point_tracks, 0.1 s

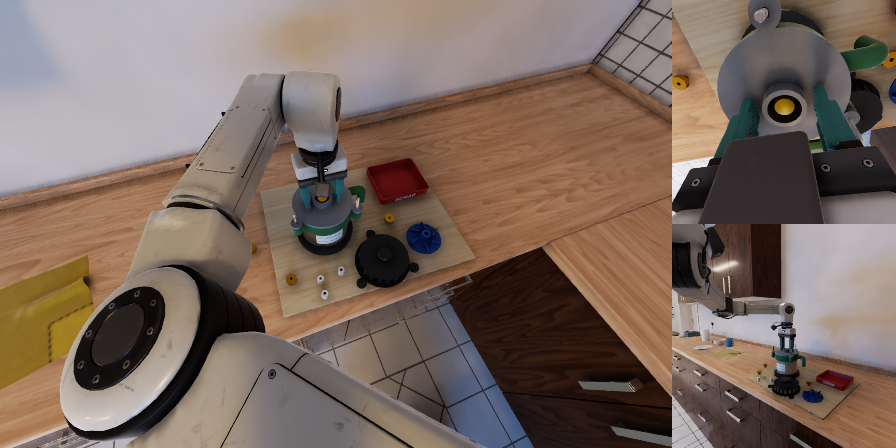R -31 -60 552, 0 52 85, 96 -25 15, 59. Base. Head -14 59. Camera 601, 0 -52 -86
0: (317.9, 155.0, 0.449)
1: (303.7, 200.0, 0.546)
2: (338.3, 191.7, 0.558)
base: (0.000, 0.000, 0.000)
head: (-0.250, 1.026)

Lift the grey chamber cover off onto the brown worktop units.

0: (318.2, 154.8, 0.449)
1: (312.0, 197.8, 0.548)
2: (330.7, 193.4, 0.554)
head: (-0.248, 1.025)
